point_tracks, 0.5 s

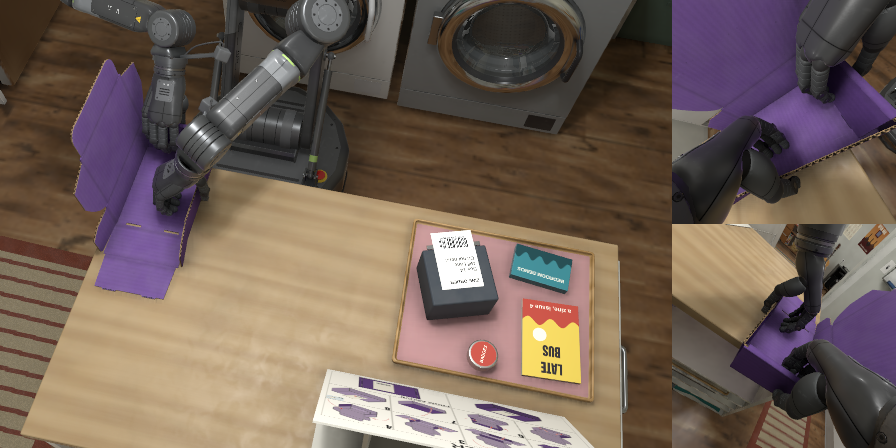R -324 -179 1385, -5 52 85, -17 84 -52, 24, tips 15 34 123, 21 73 125, 3 73 125, -12 71 121, -27 71 109. L -288 -55 1322, 18 48 86, 98 -2 -19, 42, tips 15 -18 124, 21 -75 126, 4 -75 126, -12 -75 122, -28 -77 109. Base. Camera 1988, 5 -48 -87
0: (168.3, 96.2, 1.282)
1: (180.8, 127.8, 1.396)
2: (174.5, 144.2, 1.373)
3: (0.015, 0.034, 0.123)
4: (0.021, 0.073, 0.125)
5: (0.003, 0.073, 0.125)
6: (-0.012, 0.071, 0.121)
7: (-0.027, 0.071, 0.109)
10: (164.4, 161.4, 1.219)
11: (203.6, 194.7, 1.316)
12: (174.0, 195.6, 1.328)
13: (0.015, -0.018, 0.124)
14: (0.021, -0.075, 0.126)
15: (0.004, -0.075, 0.126)
16: (-0.012, -0.075, 0.122)
17: (-0.028, -0.077, 0.109)
base: (0.000, 0.000, 0.000)

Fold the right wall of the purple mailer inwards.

0: (167.9, 97.5, 1.280)
1: (179.5, 130.5, 1.391)
2: (174.7, 143.0, 1.374)
3: (0.016, 0.038, 0.122)
4: (0.022, 0.075, 0.125)
5: (0.004, 0.075, 0.124)
7: (-0.027, 0.073, 0.109)
10: (165.5, 163.8, 1.228)
11: (206.9, 196.3, 1.324)
12: (174.6, 197.6, 1.339)
13: (0.014, -0.018, 0.124)
14: (0.021, -0.089, 0.126)
17: (-0.028, -0.078, 0.109)
